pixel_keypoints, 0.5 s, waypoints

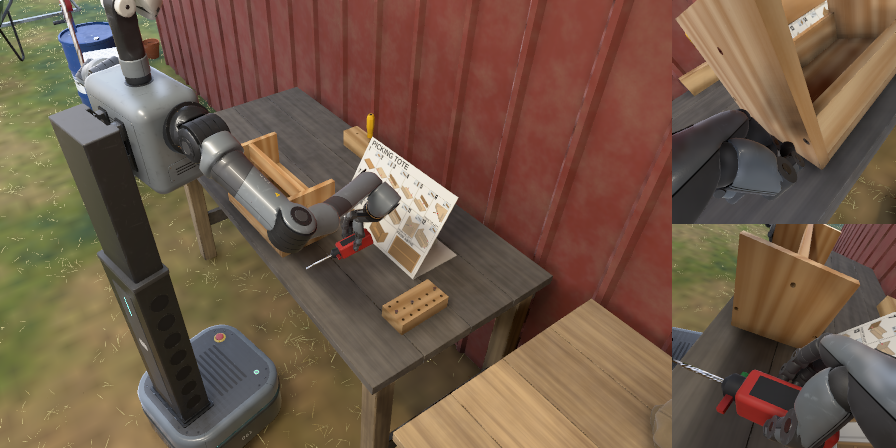R 49 54 1638, -14 88 46, -41 -48 78, 35, tips 17 21 123, 26 73 124, 6 73 124, -15 72 121. L -427 -155 2041, 5 89 45, -98 13 -14, 0, tips 38 -64 102, 25 -42 64, 6 -41 65, -13 -38 59. Base. Camera 2048, -1 -76 -66

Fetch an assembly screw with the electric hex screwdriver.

R525462448538521446536512444t507552473i497469488m500482494r501492498 L382392500383438500391437501t499499500i500500500m500500500r500500500 B500500500
